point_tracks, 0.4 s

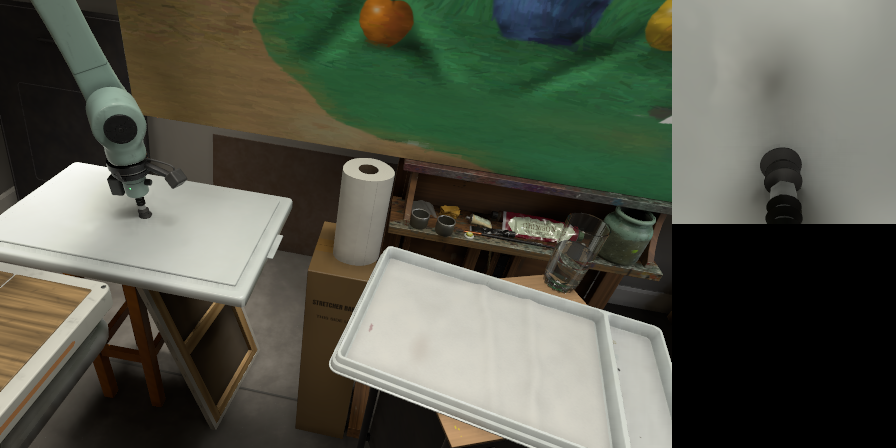R -361 -16 849, -4 77 64, -7 63 -77, 0. Camera 1322, 10 -81 -58
0: (127.7, 159.9, 0.772)
1: (145.8, 211.3, 0.856)
2: (141.6, 217.8, 0.841)

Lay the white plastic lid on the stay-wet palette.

0: (163.7, 169.3, 0.717)
1: (179.4, 223.6, 0.801)
2: (174.9, 230.8, 0.785)
